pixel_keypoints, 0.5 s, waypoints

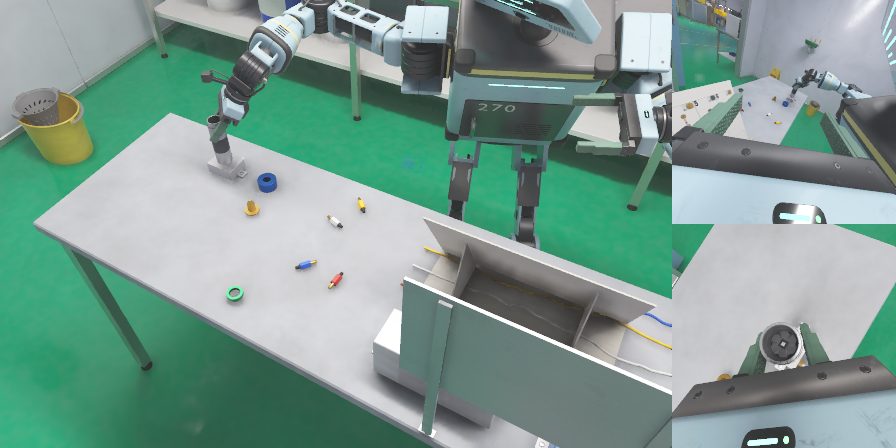R -324 -246 1515, -55 64 53, -19 -72 67, 44. L 463 -190 1074, -98 -5 22, 16 -82 55, 110. Camera 1073, -6 -67 -74

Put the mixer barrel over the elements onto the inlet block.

R397321484375368505383350498 L811350500
